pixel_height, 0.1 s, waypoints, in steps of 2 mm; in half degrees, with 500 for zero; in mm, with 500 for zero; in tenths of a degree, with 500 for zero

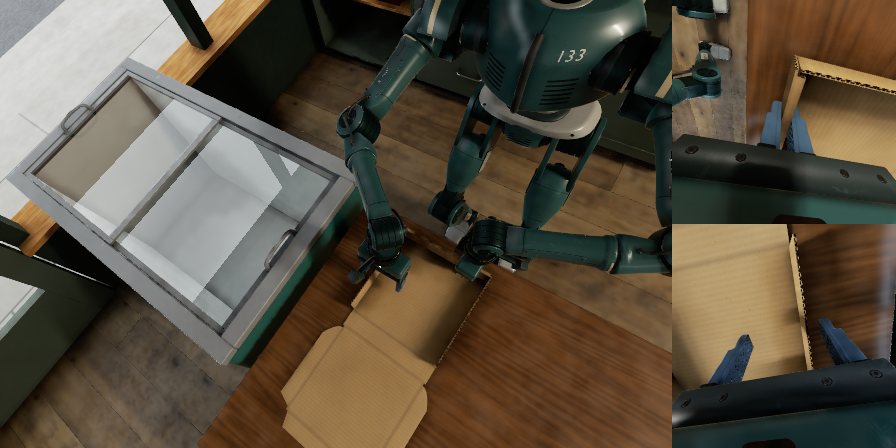R -78 923 298, -13 99 -10, -82 -5 57, 82. L 125 958 320, -10 99 6, -60 -1 -80, 8. Base. Camera 1800, -18 88 43, 98 20 0

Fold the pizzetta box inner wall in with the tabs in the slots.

R382274440501499501500 L466266419500500499492 B499500500
